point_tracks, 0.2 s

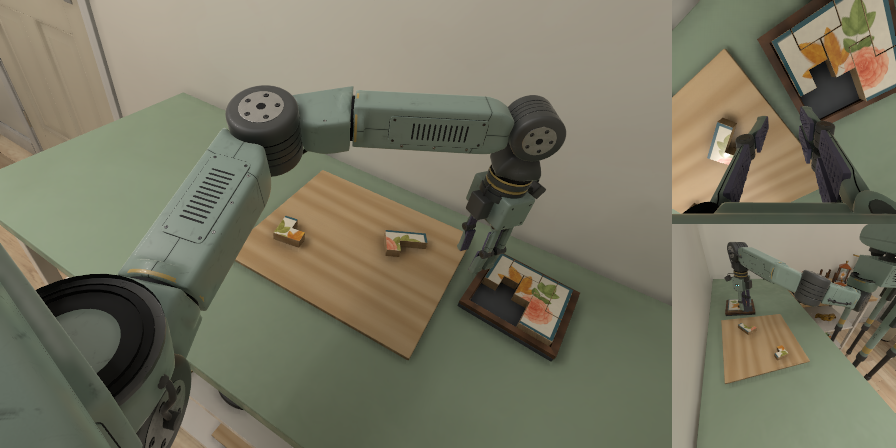R 244 49 720, -9 73 68, 38 65 -65, 40. Base. Camera 581, 9 -73 -68
0: (497.8, 198.2, 0.639)
1: (463.2, 239.0, 0.740)
2: (483.7, 262.7, 0.701)
base: (0.000, 0.000, 0.000)

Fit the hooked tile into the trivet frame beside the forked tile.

0: (472.9, 186.1, 0.660)
1: (444.7, 227.0, 0.762)
2: (459.2, 250.1, 0.721)
